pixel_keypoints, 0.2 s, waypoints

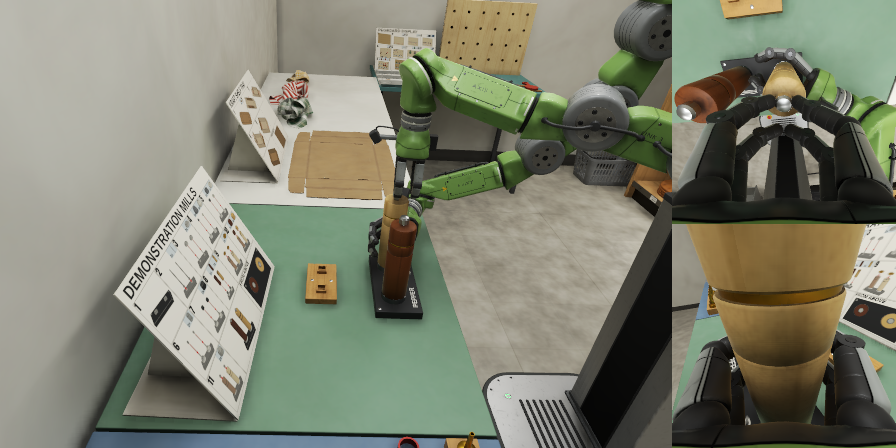R 109 57 1023, -46 54 -71, -89 -27 37, 24, tips 18 -20 146, 18 20 147, -18 20 147, -18 -20 147. L 153 -71 992, -5 85 53, 11 -52 85, 15, tips 18 15 146, 18 -16 146, -18 -8 144, -18 9 144. Base. Camera 1480, 5 -85 -52

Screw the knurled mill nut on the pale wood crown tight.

R566494500557541499537531501t500500500i500500500m500500500r500500500 L576374498568448492567454505t500492496i500512495m500506497r500494497
